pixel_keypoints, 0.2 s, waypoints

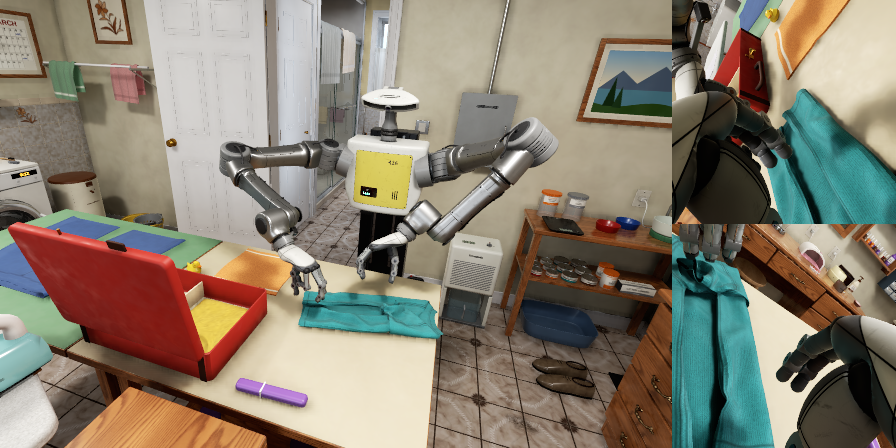R -80 201 1013, 6 97 22, 80 8 -59, 69, tips 12 8 134, 25 93 135, 7 93 135, -11 43 71. L 126 160 1067, -15 99 1, 99 15 -8, 69, tips 12 -8 134, 25 -93 136, 7 -94 135, -11 -94 131. Base. Camera 1497, 4 -92 -40

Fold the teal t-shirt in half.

R466545494458600491481606506t500501500i500499500m500499500r500500499 L541518504550578501522572502t500499500i500500500m500500500r500501500 B500500500
